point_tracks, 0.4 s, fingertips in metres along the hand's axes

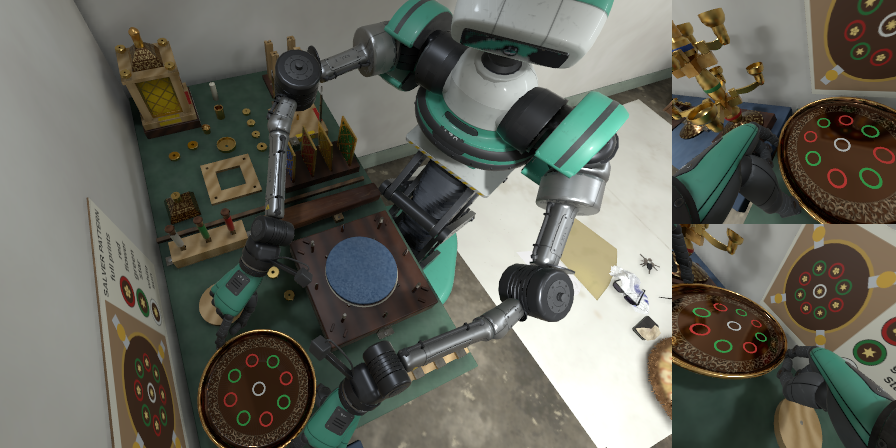R -202 203 723, -15 65 75, -63 52 -58, 0, tips 33 78 95, 29 110 121, 5 40 64, -10 37 58, -22 37 54. L -57 351 635, -39 31 87, 43 -77 47, 56, tips 8 0 124, 11 -97 125, 6 -44 66, -10 -42 59, -21 -41 53. Base. Camera 805, 8 -50 -86
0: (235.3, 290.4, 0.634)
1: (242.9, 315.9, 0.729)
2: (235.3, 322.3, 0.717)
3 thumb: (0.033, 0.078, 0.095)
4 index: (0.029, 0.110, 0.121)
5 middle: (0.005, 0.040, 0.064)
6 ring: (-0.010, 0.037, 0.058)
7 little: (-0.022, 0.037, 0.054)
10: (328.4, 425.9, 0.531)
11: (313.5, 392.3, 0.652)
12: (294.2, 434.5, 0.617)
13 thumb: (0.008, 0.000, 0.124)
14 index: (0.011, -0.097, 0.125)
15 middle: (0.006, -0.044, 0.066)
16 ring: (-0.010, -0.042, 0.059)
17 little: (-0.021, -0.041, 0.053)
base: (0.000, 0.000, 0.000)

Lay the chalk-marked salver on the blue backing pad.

0: (263.4, 265.3, 0.617)
1: (267.1, 294.4, 0.713)
2: (259.2, 300.3, 0.702)
4 index: (0.040, 0.110, 0.120)
5 middle: (0.005, 0.040, 0.063)
7 little: (-0.022, 0.038, 0.055)
10: (343.8, 403.1, 0.509)
11: (325.9, 374.9, 0.629)
12: (307.3, 407.0, 0.601)
13 thumb: (0.015, -0.004, 0.125)
14 index: (0.015, -0.088, 0.127)
15 middle: (0.006, -0.044, 0.065)
16 ring: (-0.010, -0.042, 0.058)
17 little: (-0.021, -0.041, 0.052)
